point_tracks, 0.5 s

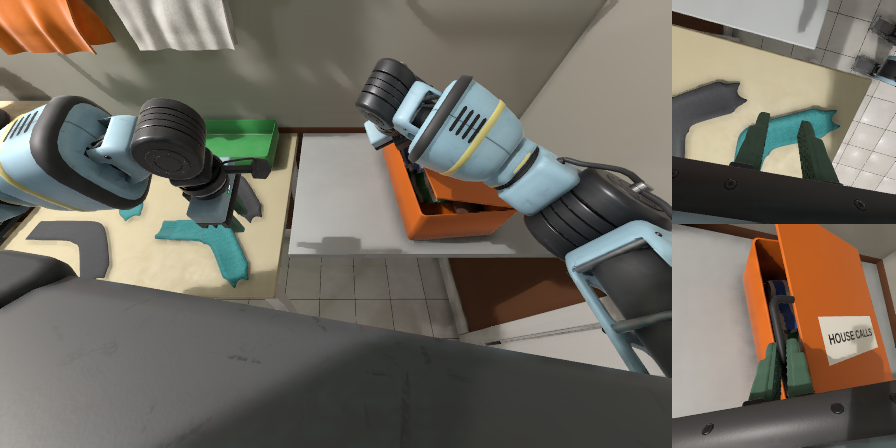R 156 -198 524, 40 -4 92, 86 -33 -39, 8. L -198 -11 460, 0 44 90, 2 90 -44, 30. Base. Head 9 57. Camera 1299, 0 -54 -84
0: (393.7, 118.3, 0.414)
1: (396.0, 141.2, 0.529)
2: (407.7, 135.5, 0.518)
10: (208.6, 182.9, 0.351)
11: (236.3, 229.0, 0.449)
12: (240.4, 207.1, 0.471)
base: (0.000, 0.000, 0.000)
head: (0.160, 0.999)

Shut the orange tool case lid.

0: (384.4, 134.6, 0.442)
1: (390.3, 152.7, 0.556)
2: (400.3, 147.6, 0.545)
10: (208.6, 183.0, 0.351)
11: (236.2, 229.1, 0.448)
12: (240.4, 207.1, 0.470)
head: (0.160, 0.998)
